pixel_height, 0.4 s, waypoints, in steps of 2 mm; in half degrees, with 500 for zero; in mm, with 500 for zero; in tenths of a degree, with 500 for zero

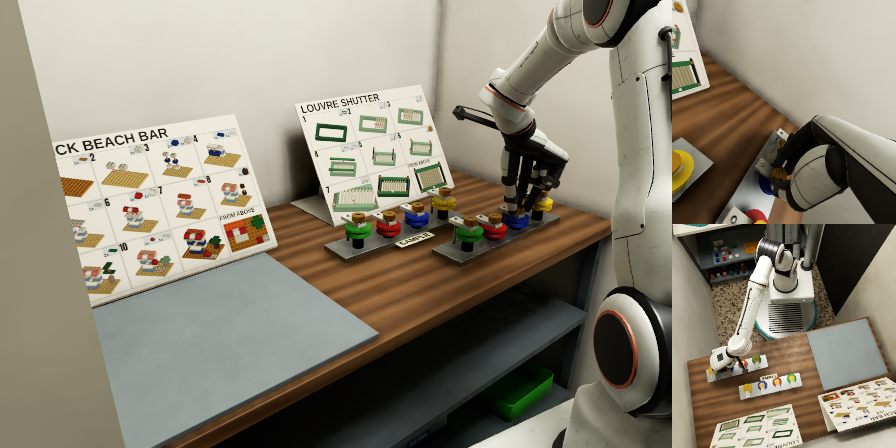R 398 434 1066, 0 100 1, 76 -1 65, 15, tips 21 48 177, 34 84 178, 8 85 178, -14 62 79, -31 60 72. Base. Camera 1330, 0 41 91, 100 1 0

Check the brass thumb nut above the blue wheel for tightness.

R518202448500499500485t510526491i497489496m500487495r500500500l501499500 B500500500
